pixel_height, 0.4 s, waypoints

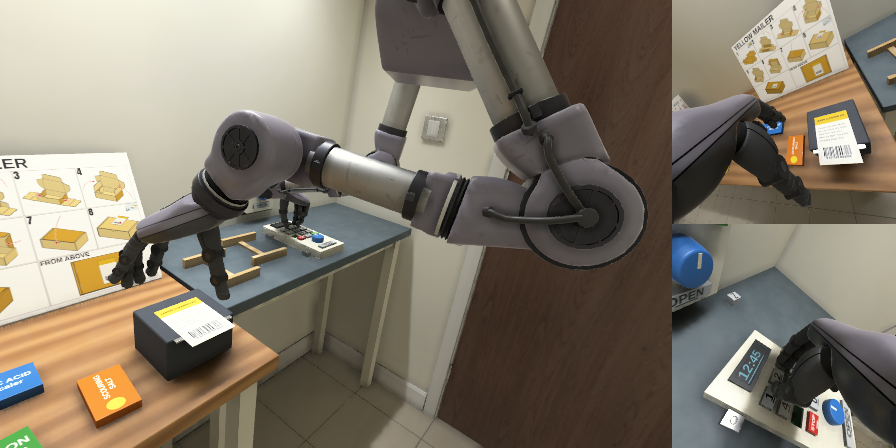R -96 396 1105, 2 100 3, 61 -4 79, 27, tips 14 27 123, 22 69 126, 5 69 126, -12 42 58, -27 39 52. L -174 255 428, 0 100 0, 97 0 -24, 96, tips 15 12 123, 26 -105 124, 5 -106 125, -16 -106 122, -40 -102 103. Base. Camera 443, 4 32 94, 99 -13 0

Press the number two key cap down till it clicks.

R290221051500500500506t502496501i500502500m500500500r500499503l500499503 L182280188 B500500500
